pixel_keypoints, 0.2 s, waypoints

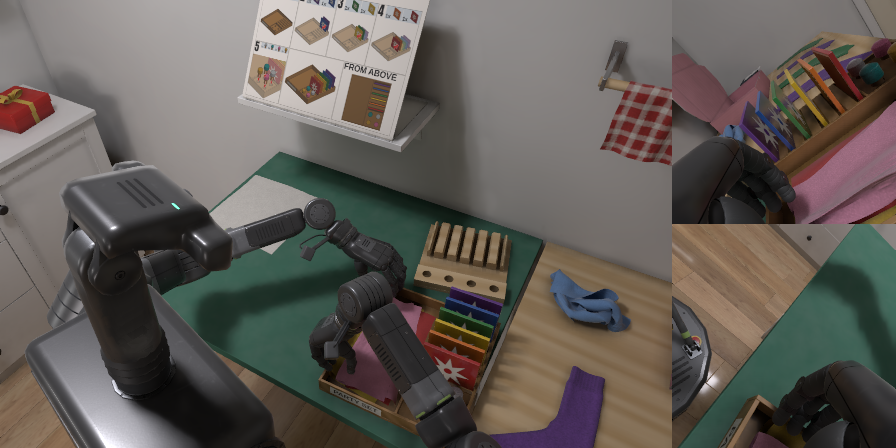R 7 277 1027, 27 79 54, -84 -8 54, 32, tips 15 23 124, 21 70 125, 4 70 125, -12 71 122, -27 73 109. L 107 145 1169, 33 80 50, -82 -2 57, 31, tips 15 -24 125, 21 -70 125, 4 -70 126, -12 -71 121, -28 -72 110. Base. Camera 956, -3 -74 -67

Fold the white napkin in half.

R478633494509703492483693497t501495500i500504500m500504500r500504500l500504500 L525521493529583497553586493t500503500i500497500m500497500r500497500l500497500 B500500500
